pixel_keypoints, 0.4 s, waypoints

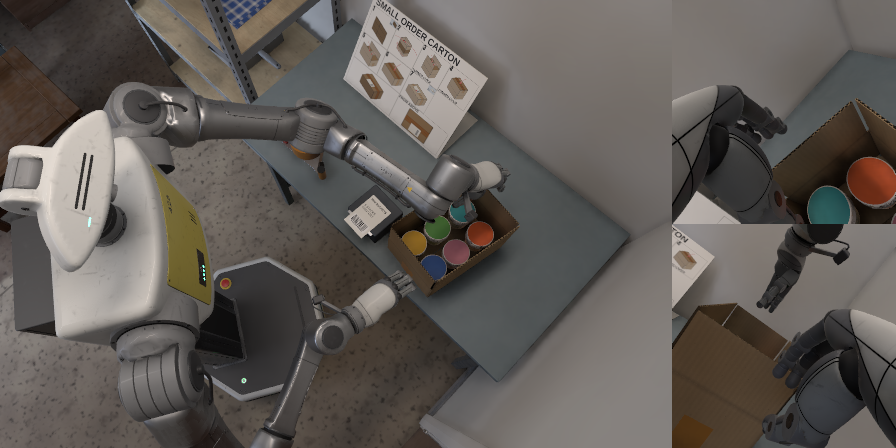R 148 153 1178, 53 -6 84, 63 -63 -44, 37, tips 14 22 134, 25 76 136, 6 74 135, -11 75 131. L 356 -70 1186, 7 31 95, -89 45 -8, 104, tips 9 11 133, 25 -108 136, 6 -113 135, -11 -114 131. Base. Camera 1374, -7 -32 -95

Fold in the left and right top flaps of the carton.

R533592515551589511563574515t501505500i500490500m500492500r500492500 L654424518623470517664435516t500500500i500495498m500500500r500500500 B500500500
